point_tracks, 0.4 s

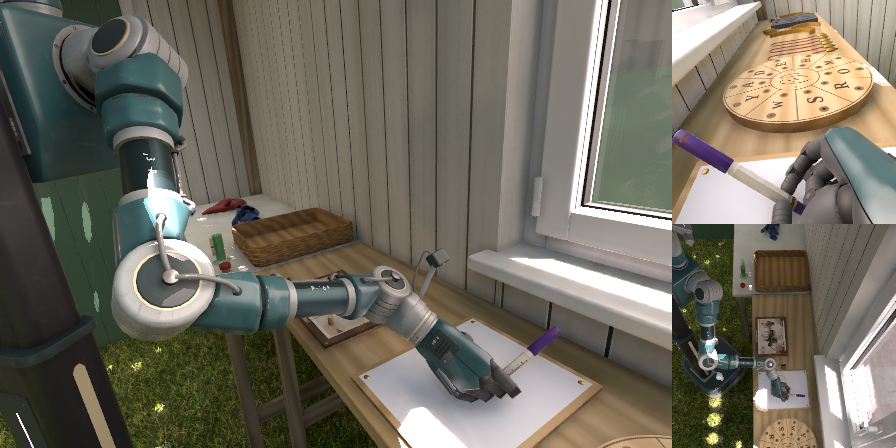R 256 237 504, 77 56 31, 21 24 -95, 0, tips 18 36 105, 19 56 107, 7 45 63, -10 42 56, -22 42 51. Base. Camera 422, -9 -95 -30
0: (452.1, 344.3, 0.467)
1: (499.8, 375.5, 0.513)
2: (509.0, 384.6, 0.495)
3: (0.018, 0.036, 0.105)
4: (0.019, 0.056, 0.107)
5: (0.007, 0.045, 0.063)
6: (-0.010, 0.042, 0.056)
7: (-0.022, 0.042, 0.051)
base: (0.000, 0.000, 0.000)

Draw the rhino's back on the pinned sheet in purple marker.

0: (451.6, 349.5, 0.458)
1: (500.2, 380.6, 0.505)
2: (509.7, 390.2, 0.486)
3: (0.020, 0.050, 0.098)
4: (0.021, 0.044, 0.099)
